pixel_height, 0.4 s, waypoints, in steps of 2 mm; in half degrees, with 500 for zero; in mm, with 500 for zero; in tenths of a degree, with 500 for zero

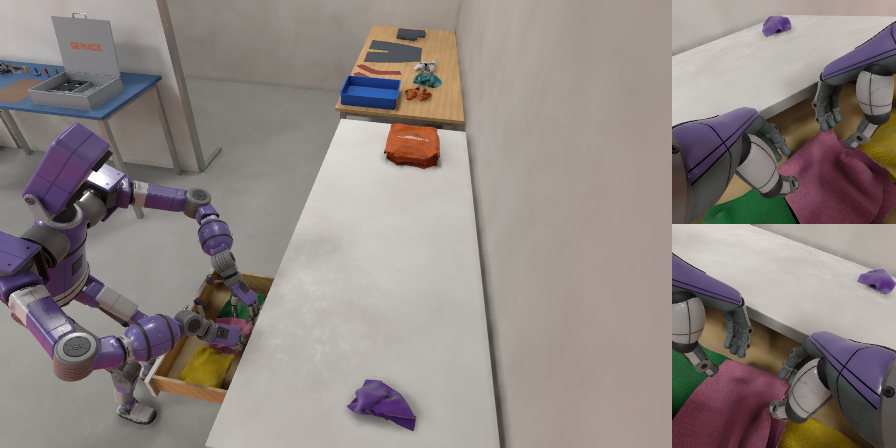R -337 1202 763, -8 95 30, 99 10 -7, 30, tips 15 24 124, 21 69 125, 4 70 125, -13 70 122. L -320 1201 856, -18 95 -25, -93 -9 35, 30, tips 15 -25 125, 21 -69 125, 4 -69 125, -12 -70 122. Base. Camera 1956, 1 66 75, 100 -2 0

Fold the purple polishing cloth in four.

R211324444486499495499t500500500i500501500m500501500r500500500 L232283444510501489501t500501500i500500500m500500500r500500500
